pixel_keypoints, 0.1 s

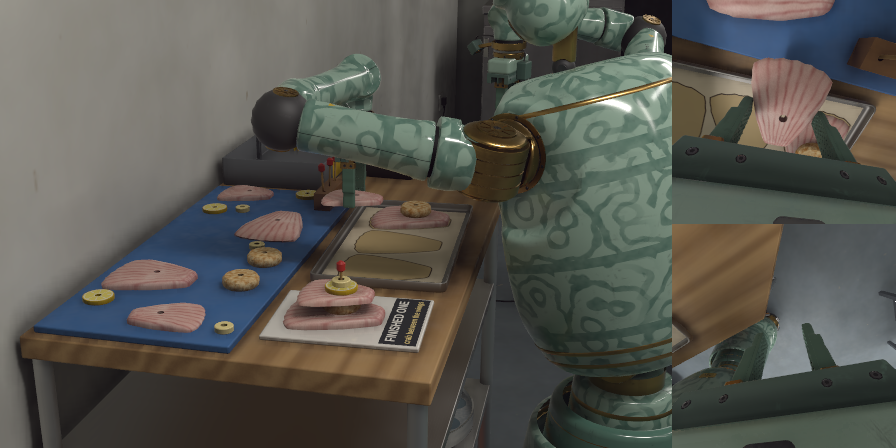R 355 -228 2063, 2 95 32, 51 -28 81, 44. L 34 -54 1796, 1 95 32, 24 -31 92, 74. Base. Camera 601, -1 -95 -32

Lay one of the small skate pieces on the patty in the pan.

R670250500662340500674331500 L549349510554435509544454512 B500500500
